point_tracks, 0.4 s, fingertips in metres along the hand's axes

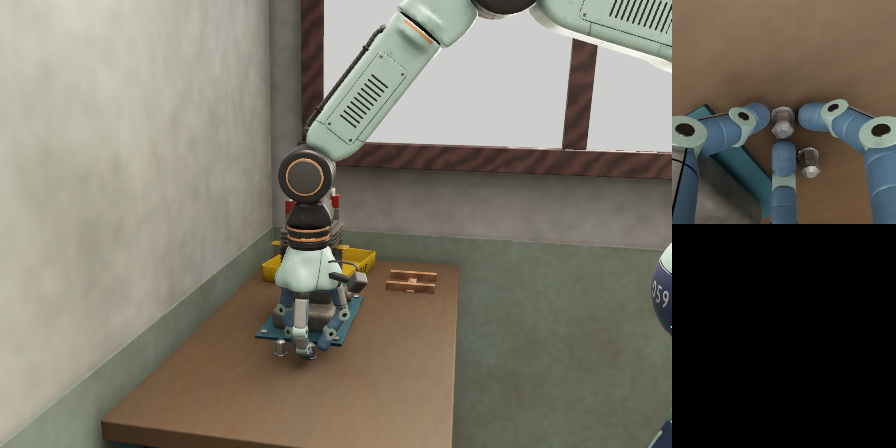R -39 173 890, 0 97 25, -95 8 -31, 24, tips 0 -20 147, 17 10 146, -17 10 147. Base. Camera 411, 1 -97 -25
0: (307.8, 263.6, 0.861)
1: (323.0, 340.0, 0.897)
2: (293.9, 344.1, 0.884)
3 thumb: (0.000, -0.020, 0.147)
4 index: (0.017, 0.010, 0.146)
5 middle: (-0.017, 0.010, 0.147)
base: (0.000, 0.000, 0.000)

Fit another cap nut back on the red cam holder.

0: (307.8, 263.5, 0.861)
1: (317.6, 340.6, 0.895)
2: (299.4, 343.2, 0.886)
3 thumb: (0.000, -0.009, 0.147)
4 index: (0.011, 0.007, 0.146)
5 middle: (-0.010, 0.006, 0.147)
